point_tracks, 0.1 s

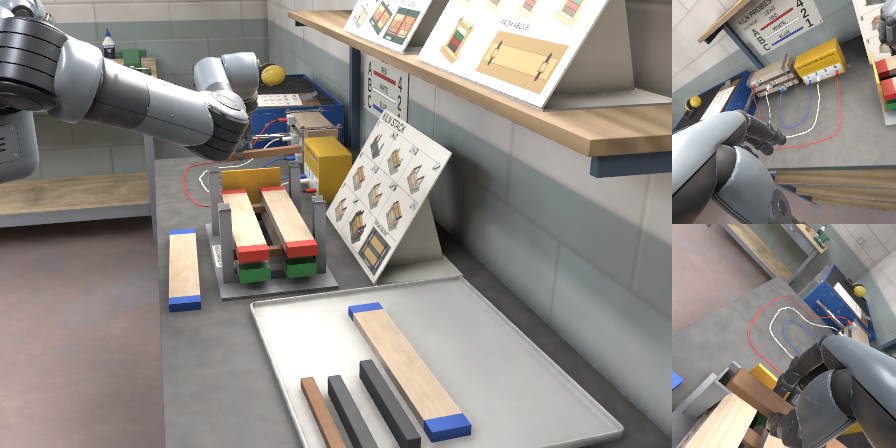R -219 -162 1600, 9 92 38, -29 -34 89, 14, tips 16 31 123, 25 61 124, 6 61 124, -14 62 120. L -587 -314 1632, 0 93 36, -67 26 -69, 96, tips 17 13 122, 29 -106 123, 6 -107 125, -18 -107 121. Camera 625, 0 -93 -36
0: (229.5, 98.0, 1.554)
1: (238.4, 152.8, 1.585)
2: (235.9, 149.0, 1.615)
3: (0.016, 0.031, 0.123)
4: (0.025, 0.061, 0.124)
5: (0.006, 0.061, 0.124)
6: (-0.014, 0.062, 0.120)
10: (71.2, 31.3, 1.589)
11: (54.1, 88.8, 1.592)
12: (101.0, 82.2, 1.672)
13: (0.017, 0.013, 0.122)
14: (0.029, -0.106, 0.123)
15: (0.006, -0.107, 0.125)
16: (-0.018, -0.107, 0.121)

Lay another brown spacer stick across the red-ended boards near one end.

0: (228.2, 97.6, 1.560)
1: (236.9, 151.3, 1.598)
2: (235.4, 149.0, 1.616)
3: (0.021, 0.068, 0.105)
4: (0.023, 0.039, 0.114)
5: (0.006, 0.049, 0.119)
6: (-0.014, 0.058, 0.119)
10: (71.1, 31.2, 1.589)
11: (54.1, 88.7, 1.591)
12: (100.9, 82.1, 1.671)
